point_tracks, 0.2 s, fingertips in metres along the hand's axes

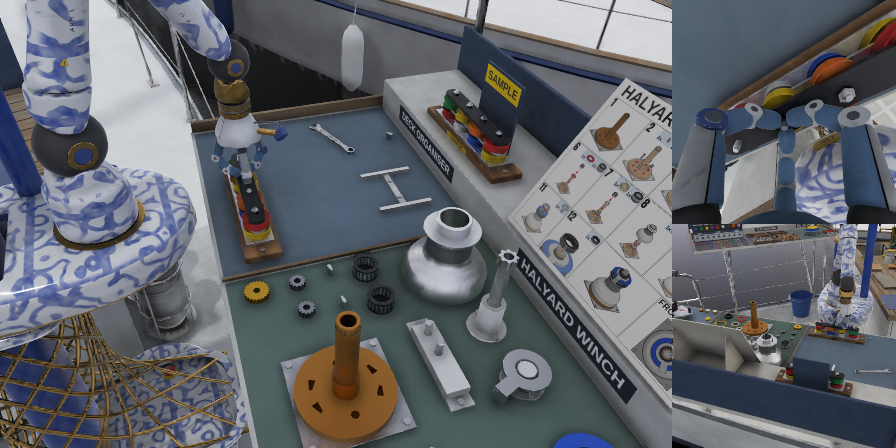R -193 -100 1090, -1 75 66, -69 47 -55, 9, tips 0 -12 133, 13 4 133, -9 9 132. Base. Camera 1577, 1 -75 -66
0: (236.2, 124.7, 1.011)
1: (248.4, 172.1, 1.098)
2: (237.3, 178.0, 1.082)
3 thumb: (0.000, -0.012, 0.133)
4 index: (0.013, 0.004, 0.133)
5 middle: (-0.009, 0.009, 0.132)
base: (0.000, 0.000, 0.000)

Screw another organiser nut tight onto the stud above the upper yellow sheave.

0: (235.9, 124.6, 1.010)
1: (246.3, 172.9, 1.094)
2: (238.8, 177.0, 1.083)
3 thumb: (0.000, -0.011, 0.133)
4 index: (0.012, 0.004, 0.133)
5 middle: (-0.008, 0.009, 0.132)
